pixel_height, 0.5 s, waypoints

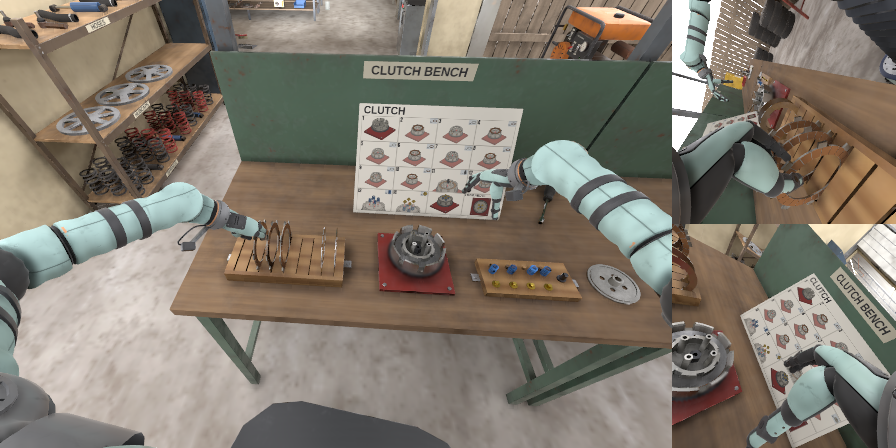R 349 485 512, 0 100 0, -39 0 92, 81, tips 13 -10 103, 18 89 104, 3 90 105. L -206 569 470, 3 92 38, -100 0 7, 10, tips 13 -23 105, 13 -56 106, 5 -36 62. Base. Head 11 47. Camera 702, 0 74 67, 100 0 0

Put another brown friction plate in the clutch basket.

R479201217t500500500i500500500m500500500 L254237133500500500490t500492500i501512500m500500500 B500500500 E500500
